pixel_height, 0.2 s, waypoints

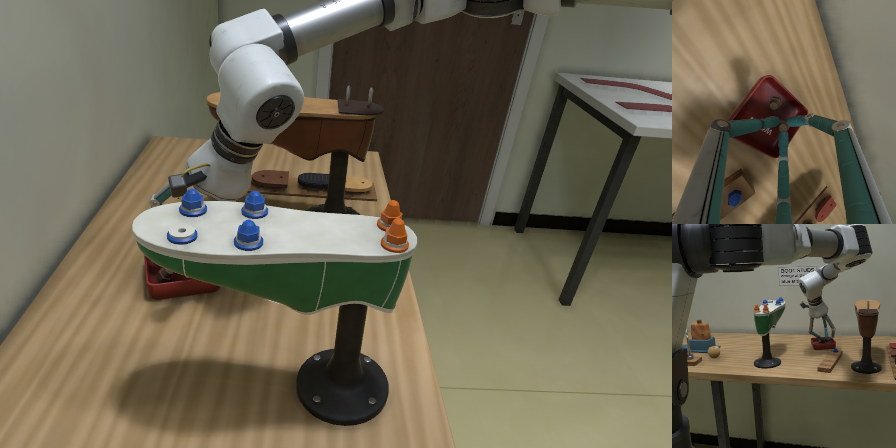R -191 440 626, -42 89 15, -43 -35 83, 13, tips 0 -14 198, 11 5 197, -11 6 198. Camera 477, 5 51 86, 100 -9 0

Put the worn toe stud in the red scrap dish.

R177256025500500500487t500513496i486490493m514489493
